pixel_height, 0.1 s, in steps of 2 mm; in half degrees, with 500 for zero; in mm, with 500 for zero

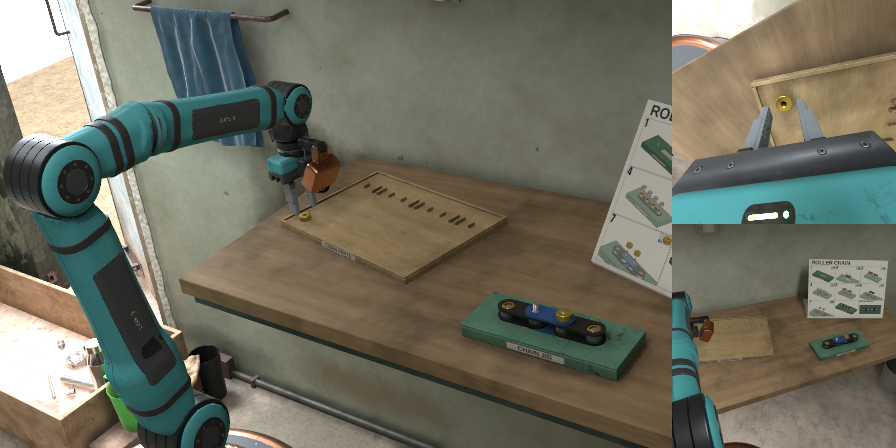R -199 901 1823, 0 100 0, 74 0 67, 35. Camera 1809, -7 46 88, 99 14 0

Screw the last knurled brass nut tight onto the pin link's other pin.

R303210446
